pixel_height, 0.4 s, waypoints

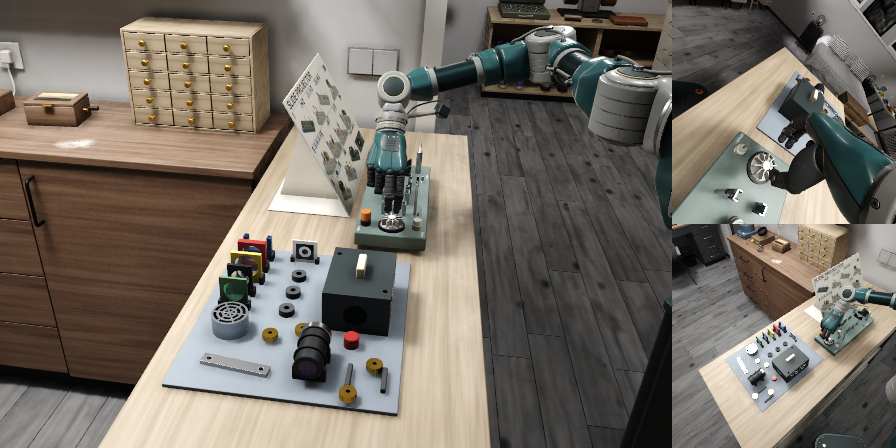R 128 589 1152, -1 100 -1, -10 -1 -99, 41, tips 15 18 124, 24 75 125, 6 73 125, -10 41 66, -21 39 60. Base. Camera 695, 1 49 87, 100 -2 0

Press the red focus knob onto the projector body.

R363201135500461500489t500506500i500495500m500497499l500500499 B500500500
